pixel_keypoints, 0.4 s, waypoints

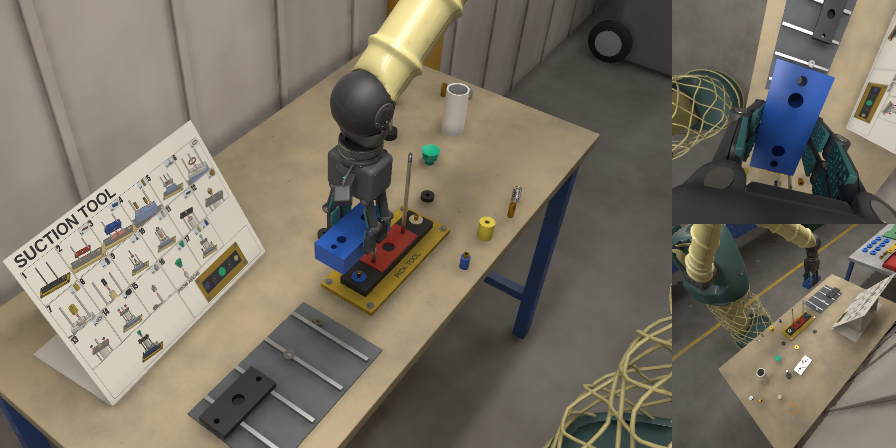R 33 5 1136, -1 72 69, -79 -43 43, 56. Base. Camera 1058, 1 -72 -69

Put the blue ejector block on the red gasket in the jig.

R555311587567412584535388578 B500500500
